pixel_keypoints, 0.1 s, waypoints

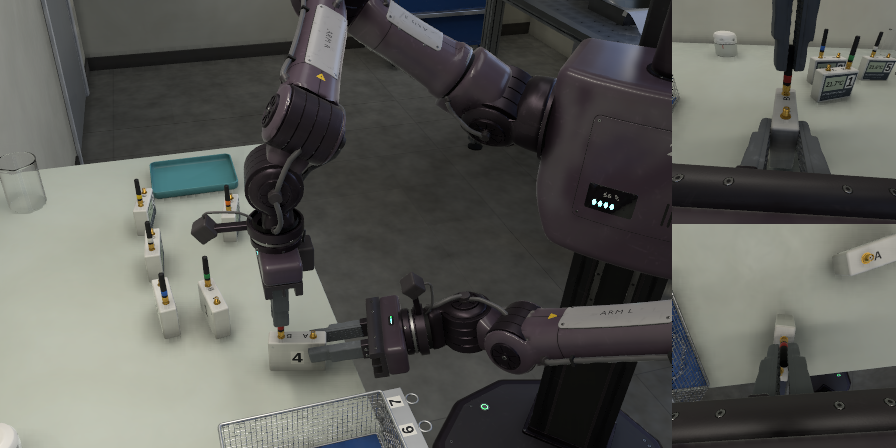R -75 120 884, -1 83 56, -22 -55 81, 7. L -25 168 918, -98 17 10, -1 -56 83, 25. Camera 692, 1 -83 -56

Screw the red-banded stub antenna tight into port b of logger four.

R440522500441638504446624497 L566658500481670490481687511
